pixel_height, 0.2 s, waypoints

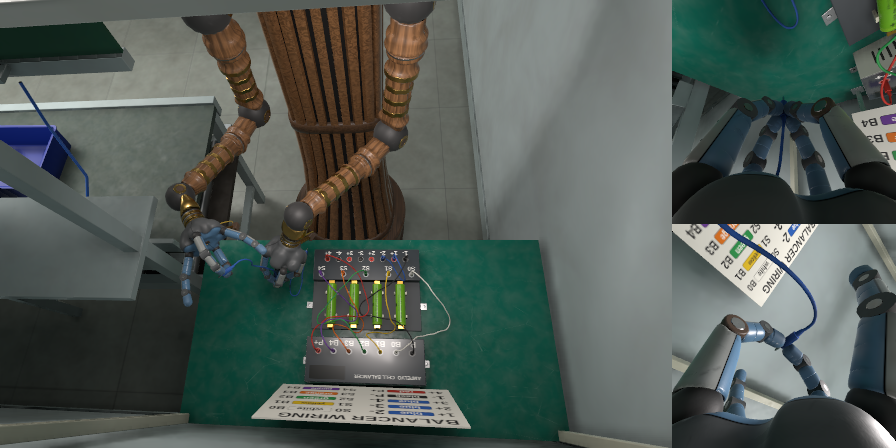R -395 1012 301, 55 1 -83, -7 -100 -5, 4, tips 0 -12 162, 115 0 177, -1 12 161, -116 0 177. L -322 1270 360, -39 83 -40, 91 40 -8, 7, tips 0 14 178, 14 0 178, 0 -13 179, -12 0 178. Base. Camera 1466, -9 92 39, 99 10 0

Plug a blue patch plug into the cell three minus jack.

R238275449500495502496t500510492i500500500m499483485r500500500 L288273197505490497493t500487493i481501489m499520488r519498489 B500500500
